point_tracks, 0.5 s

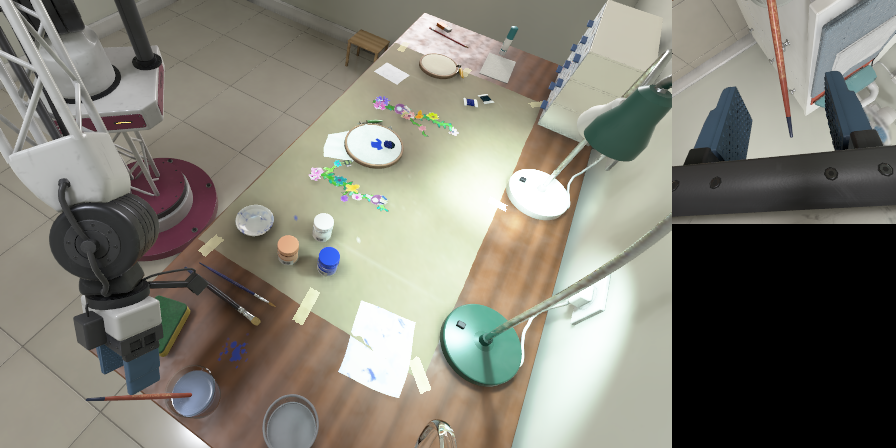R -277 194 481, -1 97 24, 83 15 -55, 60. Camera 701, 9 -55 -83
0: (116.7, 284.4, 0.453)
1: (113.9, 357.0, 0.503)
2: (144.4, 379.0, 0.459)

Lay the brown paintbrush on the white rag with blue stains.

0: (125.7, 309.3, 0.469)
1: (138.4, 375.1, 0.523)
2: (157.1, 388.9, 0.495)
